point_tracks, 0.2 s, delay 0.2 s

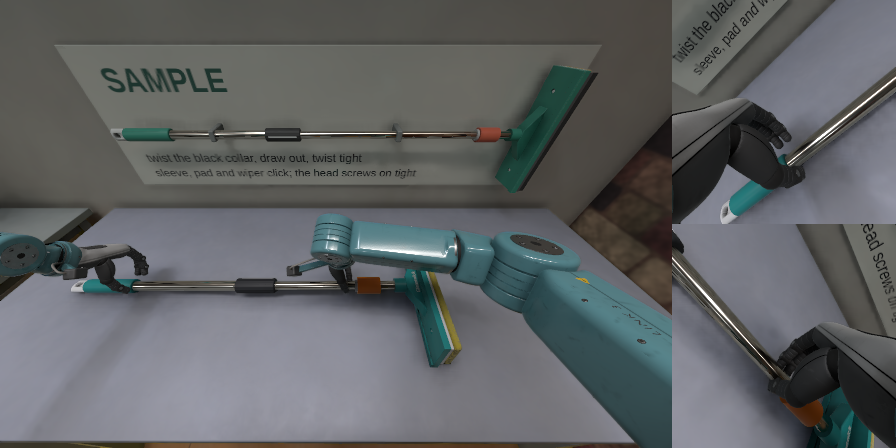R 24 150 554, 22 87 44, 2 -46 89, 13, tips 16 34 123, 21 62 124, 5 63 124. L -503 137 555, 5 80 60, -2 61 -80, 39, tips 15 -20 124, 21 -73 125, 4 -74 125. Base. Head 0 41. Camera 532, 0 -75 -66
0: (334.2, 243.4, 0.502)
1: (344.9, 288.5, 0.540)
2: (344.6, 279.1, 0.569)
3: (0.016, 0.034, 0.123)
4: (0.021, 0.062, 0.124)
5: (0.005, 0.063, 0.124)
10: (99.0, 242.5, 0.483)
11: (123.1, 288.4, 0.532)
12: (140.6, 269.3, 0.578)
13: (0.015, -0.020, 0.124)
14: (0.021, -0.073, 0.125)
15: (0.004, -0.074, 0.125)
base: (0.000, 0.000, 0.000)
head: (0.001, 0.720)

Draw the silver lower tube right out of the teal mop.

0: (334.0, 243.3, 0.502)
1: (344.6, 286.5, 0.545)
2: (344.5, 280.9, 0.563)
3: (0.023, 0.082, 0.091)
4: (0.019, 0.029, 0.107)
5: (0.005, 0.044, 0.116)
10: (110.2, 249.9, 0.508)
11: (134.2, 290.6, 0.563)
12: (146.5, 276.6, 0.598)
13: (0.015, -0.029, 0.125)
14: (0.021, -0.066, 0.126)
15: (0.004, -0.067, 0.126)
